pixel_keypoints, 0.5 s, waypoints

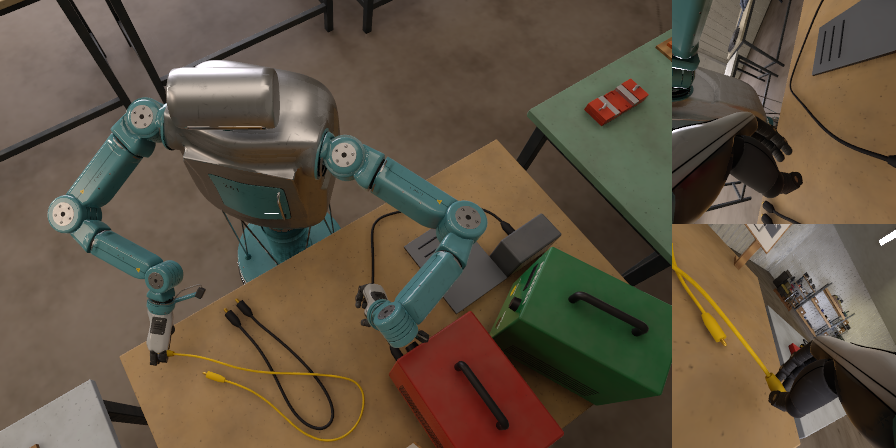R -439 327 1255, -18 61 77, -8 77 -63, 12, tips 15 34 123, 21 62 125, 4 60 125. L 67 214 1177, -31 52 79, 4 84 -54, 28, tips 15 -26 124, 21 -69 126, 4 -69 125. Base. Camera 1334, -1 -41 -91

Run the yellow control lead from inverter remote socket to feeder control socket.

R348652502352679498350689504t501513496i500492497m500495498 L546600500527647498526615501t500500500i500500500m500500500 B523482469
